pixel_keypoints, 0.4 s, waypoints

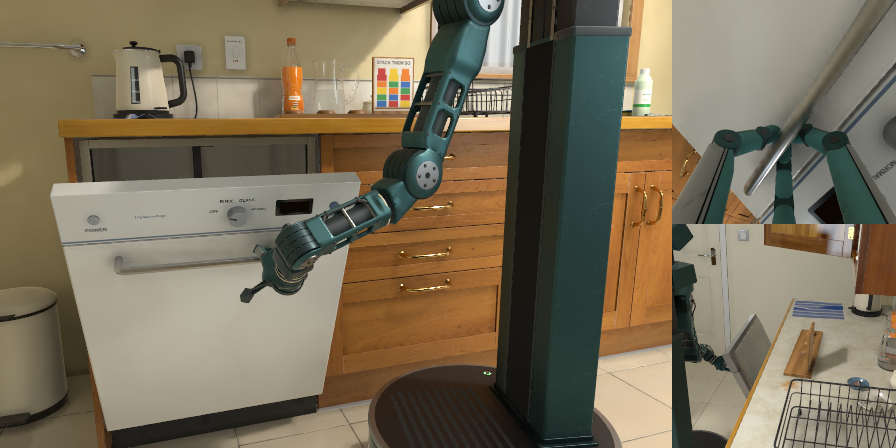R -133 66 1091, -31 -18 94, -1 -98 -19, 5, tips 0 -14 151, 8 5 149, -8 5 149. Base. Camera 890, -1 -98 -19

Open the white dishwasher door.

R450565498438564502438522495t500484502i517510503m483510503 B500500501
